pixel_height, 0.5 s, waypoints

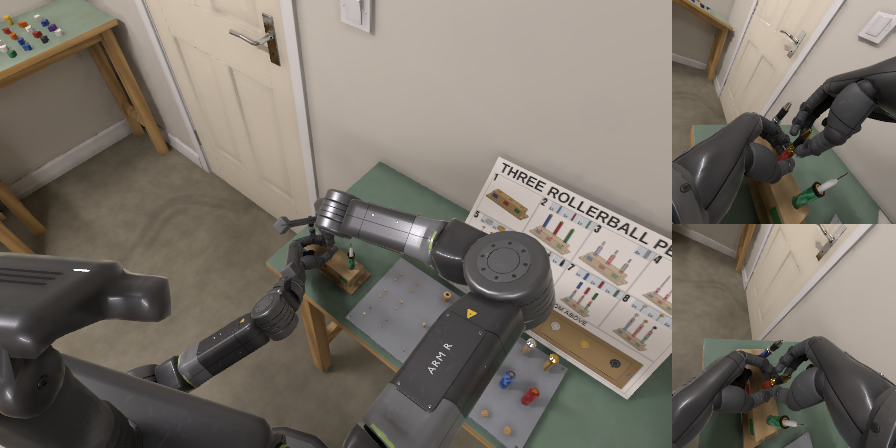R -54 767 559, 1 100 -1, -18 1 98, 18, tips 15 30 125, 24 63 125, 6 63 125, -10 41 65, -22 39 60. L -54 809 558, 79 32 52, 55 0 -83, 9, tips 15 -35 124, 24 -59 125, 6 -60 125, -10 -43 56, -22 -42 51. Base. Camera 868, -4 79 61, 100 5 0

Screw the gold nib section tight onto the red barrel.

R328234101500423501501t500500500i500500500m500500500r500499500l501500499 L329246059500500500491t501488497i499506498m500507497r500500500l500500500 B500500500
